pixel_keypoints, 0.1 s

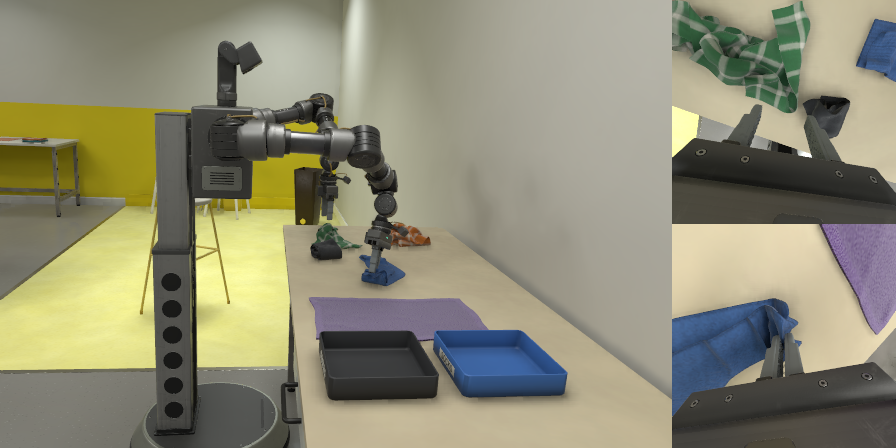R 119 144 1743, -20 98 -9, -42 -17 -89, 5. L -35 -35 2097, -4 98 22, 31 22 -92, 60. Base. Camera 1385, 5 -97 -22

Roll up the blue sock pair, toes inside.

R544511504539566506535564501 L491439500 B500500500
